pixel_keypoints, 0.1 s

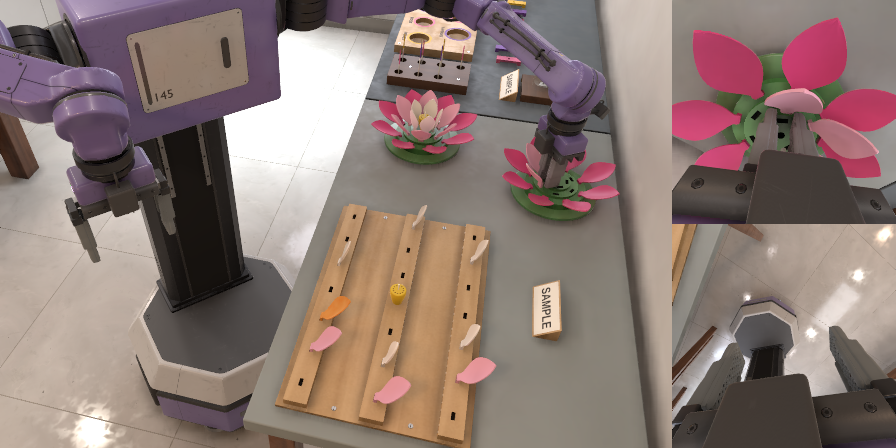R -280 16 843, -1 71 70, -86 35 -37, 94. L 425 -94 1233, 1 71 71, -29 -68 68, 17. Base. Camera 840, 1 -71 -70

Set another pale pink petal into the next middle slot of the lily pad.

R274414500 L715353491706414494715431494 B500500500
